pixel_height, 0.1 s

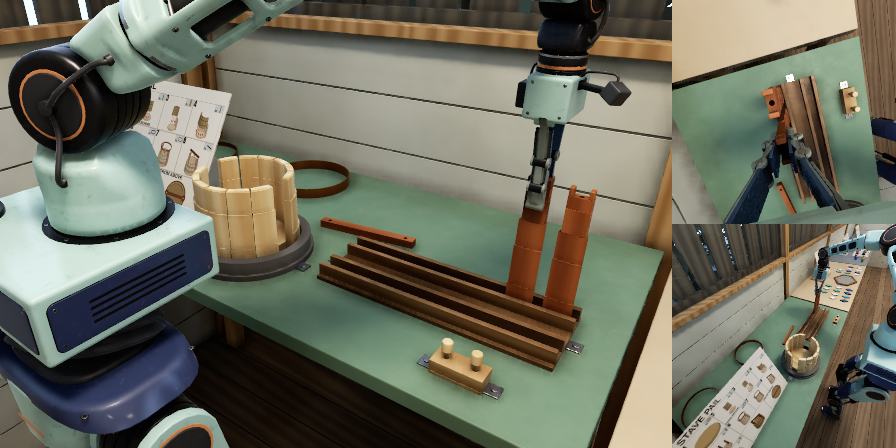R 304 333 754, 0 100 0, -60 -1 -80, 13. Base. Camera 545, 0 45 89, 100 1 0

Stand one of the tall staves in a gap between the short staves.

R542167253500500500489 B500500500
